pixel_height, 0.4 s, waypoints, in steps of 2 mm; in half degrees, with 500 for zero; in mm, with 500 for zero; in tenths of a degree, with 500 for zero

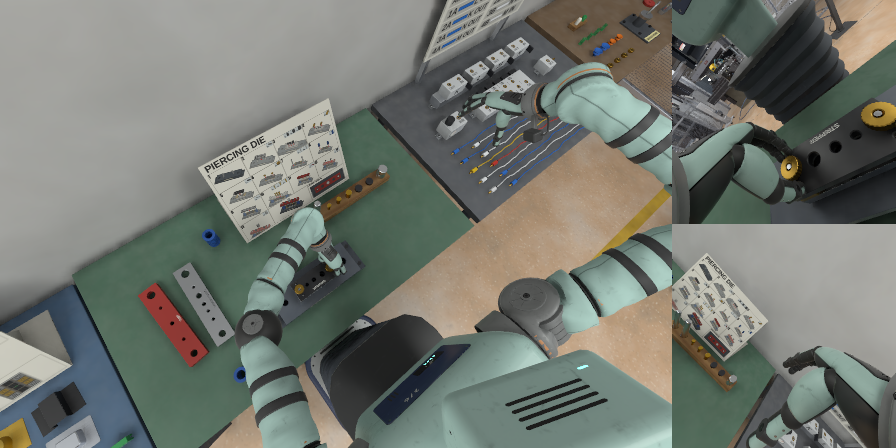R 362 541 446, 0 100 0, -61 0 79, 81, tips 13 -10 103, 20 89 104, 5 90 105. L 56 913 215, 0 100 0, -79 0 61, 35, tips 12 -16 105, 20 -63 105, 6 -64 105. Base. Camera 1844, 8 93 36, 100 -8 0

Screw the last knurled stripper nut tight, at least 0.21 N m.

R479126652t500500500i500500500m500500500 L330266465500438500499t500500500i500500500m500501500 B500500500
